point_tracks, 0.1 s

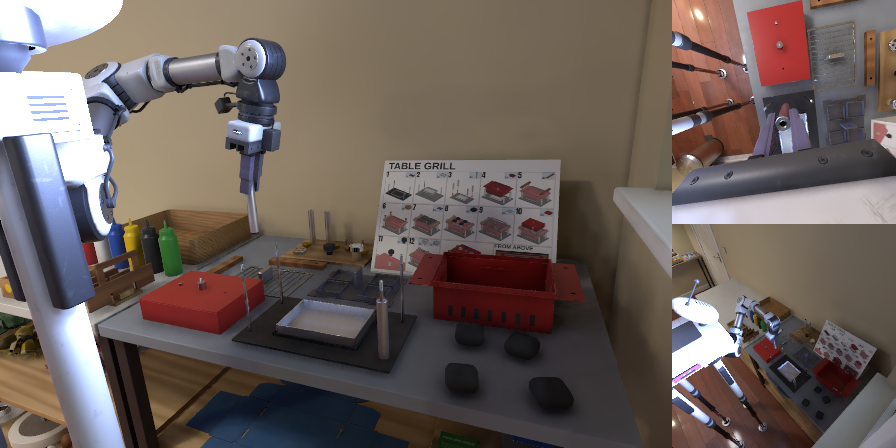R -162 -72 789, -16 92 36, 35 -29 89, 17. Base. Camera 423, -6 -96 -28
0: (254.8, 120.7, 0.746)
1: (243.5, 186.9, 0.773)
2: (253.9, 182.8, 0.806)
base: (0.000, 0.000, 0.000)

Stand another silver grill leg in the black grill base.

0: (242.6, 119.7, 0.711)
1: (232.9, 188.7, 0.739)
2: (237.7, 186.4, 0.758)
